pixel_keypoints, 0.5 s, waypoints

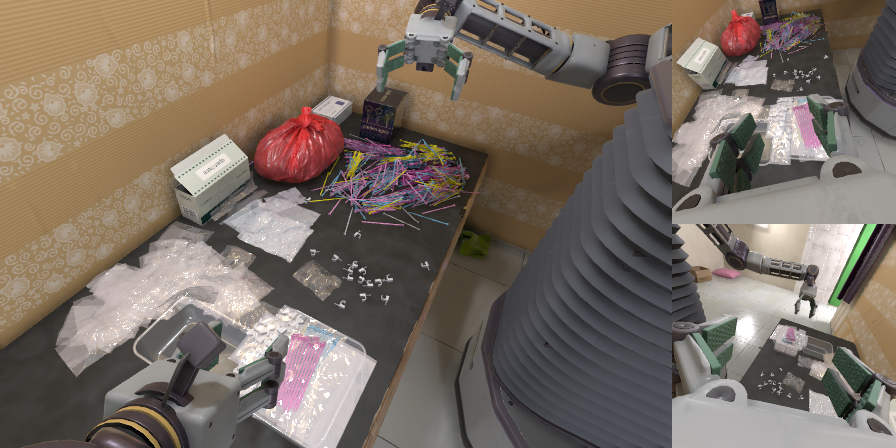R 133 -228 592, -28 85 -45, -95 -20 22, 112. L -102 143 399, 20 -7 98, 97 15 -18, 68. Camera 588, 7 -72 -69

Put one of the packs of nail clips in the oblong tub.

R592223500621297500540284500 L324699685431669612368639638
